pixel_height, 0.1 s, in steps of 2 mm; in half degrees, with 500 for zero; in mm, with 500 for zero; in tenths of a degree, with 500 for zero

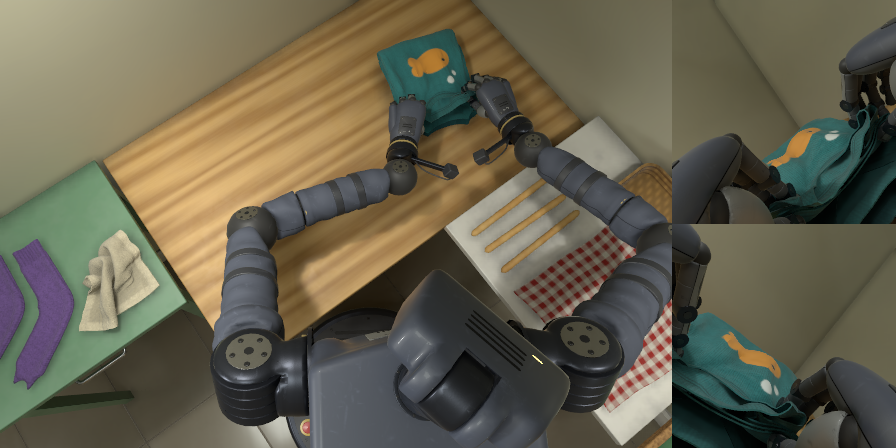R 309 1138 613, -25 82 52, -32 -58 75, 3, tips 15 41 123, 21 60 126, 4 59 125, -12 53 122, -28 55 109. L 185 1134 570, 16 81 57, -9 58 -81, 2, tips 17 -35 125, 22 -53 126, 3 -52 127, -12 -47 122, -28 -49 109. Base. Camera 1990, 0 96 26, 100 0 0

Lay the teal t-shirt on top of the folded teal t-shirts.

R468094427500500500497t502518493i499488496m500494498r500500500l500500500 L415111428500500500498t501473489i497517493m502509495r500500500l500500500 B500500500
